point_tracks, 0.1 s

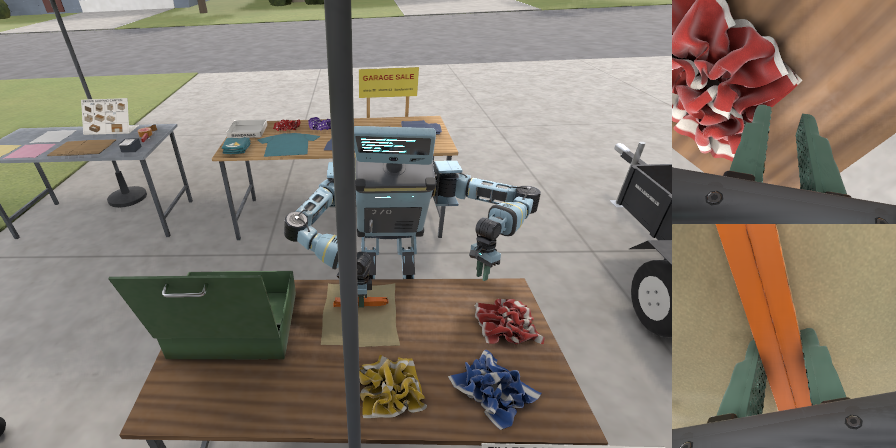R 106 325 1715, 5 83 56, 3 -56 83, 27. L 577 203 1610, 5 90 44, -45 -37 81, 22. Base. Camera 1265, -5 -83 -56
0: (359.7, 279.0, 1.647)
1: (360.4, 304.5, 1.695)
2: (360.2, 296.5, 1.734)
10: (484.8, 248.1, 1.557)
11: (477.5, 272.1, 1.627)
12: (485.3, 277.1, 1.593)
base: (0.000, 0.000, 0.000)

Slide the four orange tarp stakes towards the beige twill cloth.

0: (359.2, 280.1, 1.651)
1: (359.9, 303.1, 1.710)
2: (359.8, 299.7, 1.727)
10: (484.8, 248.1, 1.557)
11: (477.5, 272.0, 1.627)
12: (485.3, 277.1, 1.593)
